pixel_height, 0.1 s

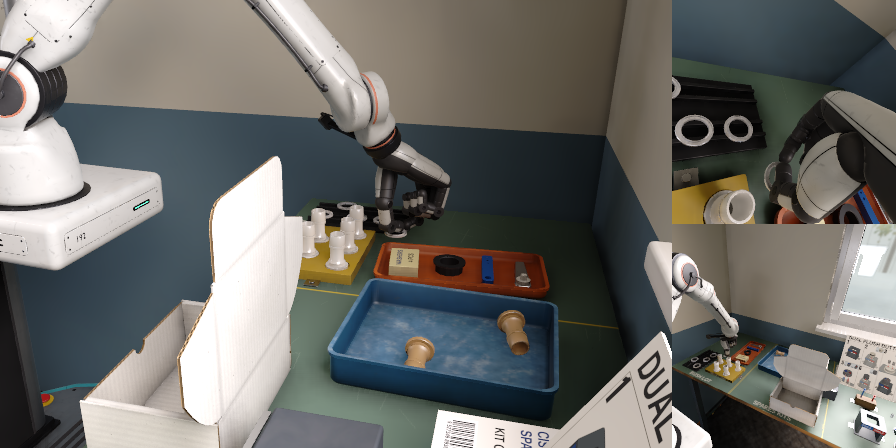R 128 457 1129, -2 100 -1, 82 3 57, 0, tips 24 55 155, 26 77 157, 9 62 96, -14 58 86, -30 57 77. Base. Camera 478, 0 36 93, 100 0 0

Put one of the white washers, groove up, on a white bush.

R403229025500501501500t500503499i500498499m500500500r499501500l501500500
